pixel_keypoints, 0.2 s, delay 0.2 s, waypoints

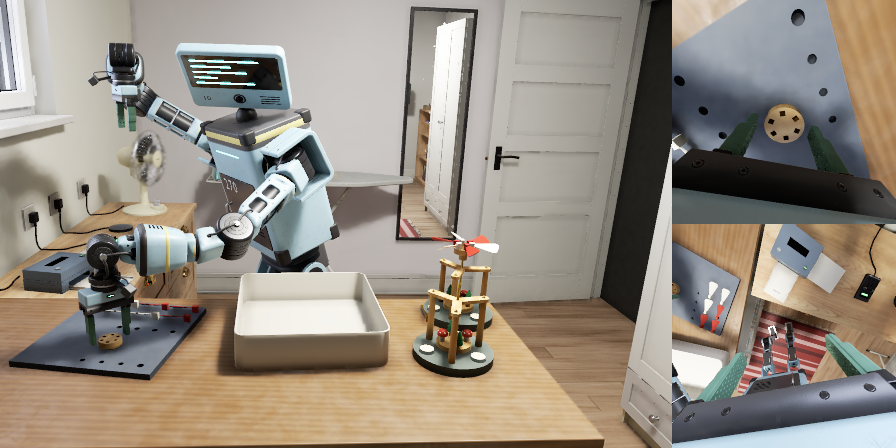R -647 -305 1685, -3 96 27, -58 -24 78, 110. L -540 263 1300, -3 96 27, -71 17 -69, 70. Base. Camera 666, 3 -96 -27

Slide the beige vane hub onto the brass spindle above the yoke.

R289292500297355500286349500 L270599503256677502293660502 B501500500
